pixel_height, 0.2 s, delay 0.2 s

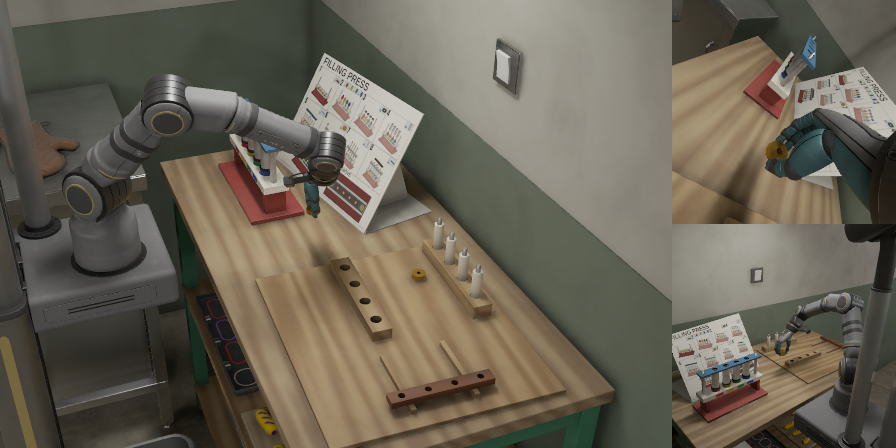R -48 958 1561, -1 100 0, -18 0 98, 22, tips 13 22 105, 18 57 106, 3 56 105. Base. Camera 1085, 0 54 84, 100 0 0

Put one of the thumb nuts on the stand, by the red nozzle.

R303159193500509500485t501511497i500492498m500496499 B500500500
